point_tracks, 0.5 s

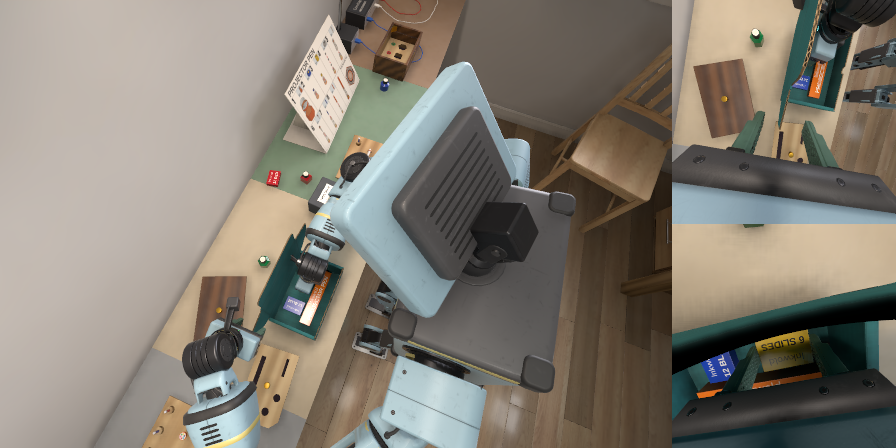R -99 187 1083, -17 32 93, 38 -85 36, 67. L -216 261 809, 11 7 99, 93 36 -12, 53. Base. Camera 1098, 3 -37 -93
0: (308.9, 272.1, 0.972)
1: (300.2, 290.6, 1.067)
2: (310.9, 266.9, 1.099)
10: (228.5, 340.8, 0.690)
11: (262.2, 332.5, 0.805)
12: (236.4, 321.0, 0.814)
base: (0.000, 0.000, 0.000)

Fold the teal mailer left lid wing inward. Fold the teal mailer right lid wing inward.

0: (309.0, 271.6, 0.962)
1: (299.5, 291.9, 1.056)
2: (311.7, 264.7, 1.092)
